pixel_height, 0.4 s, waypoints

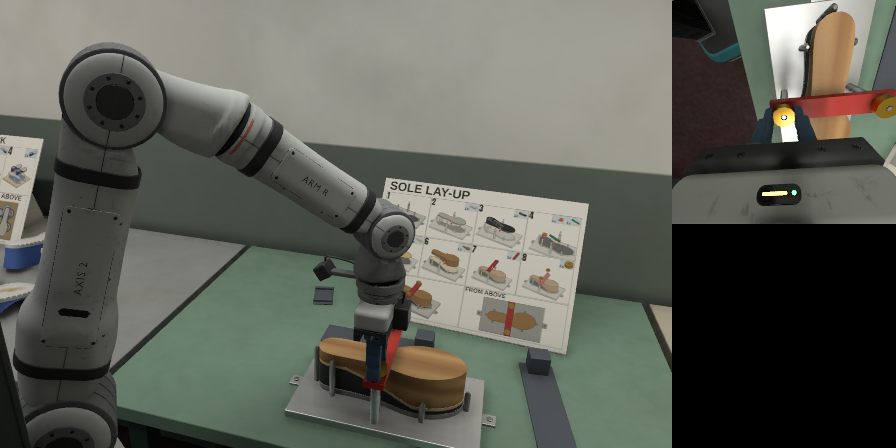R 70 510 688, 0 100 -1, 29 1 96, 29. Base. Camera 631, 1 38 93, 100 -2 0

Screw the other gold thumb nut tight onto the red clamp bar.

R375364121500600500471
